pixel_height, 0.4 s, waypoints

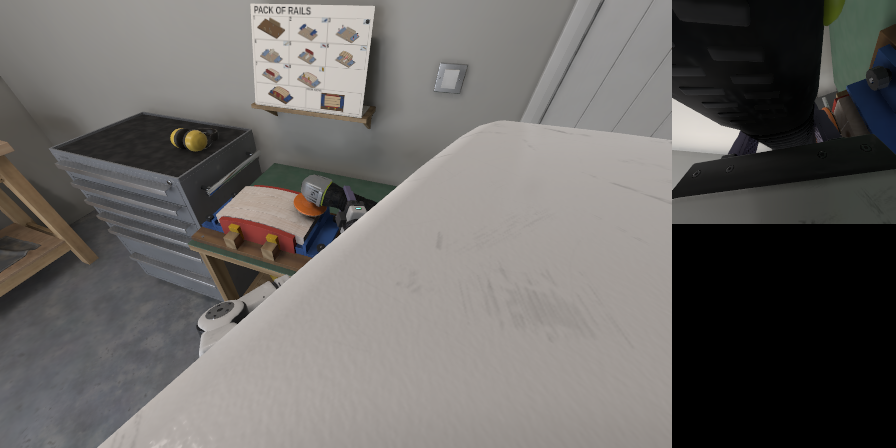R 27 500 678, -22 -12 97, -23 97 6, 61. Base. Head -52 42. Camera 666, 0 67 74, 100 0 0

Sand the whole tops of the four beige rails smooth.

R343201151499500499490 B500500500 E501500
